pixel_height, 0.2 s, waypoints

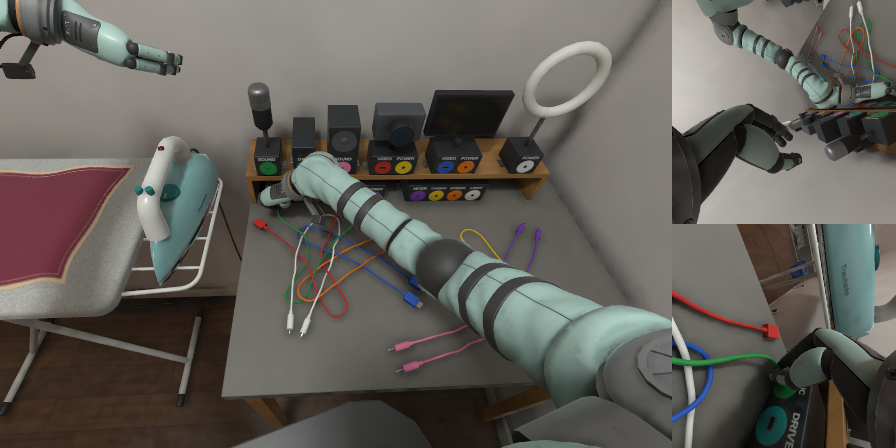R -119 582 503, -3 90 43, -100 0 -6, 0, tips 15 33 104, 14 45 105, 6 37 55. L -237 226 465, 45 53 72, -85 0 53, 20, tips 13 -23 105, 18 -55 105, 4 -56 105. Base. Head -19 46. Camera 606, 3 79 62, 100 -3 0

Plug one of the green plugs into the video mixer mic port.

R277204026501500500500t498511496i501490496m500500498 L164060380500500500501t500500500i500500500 B500500500
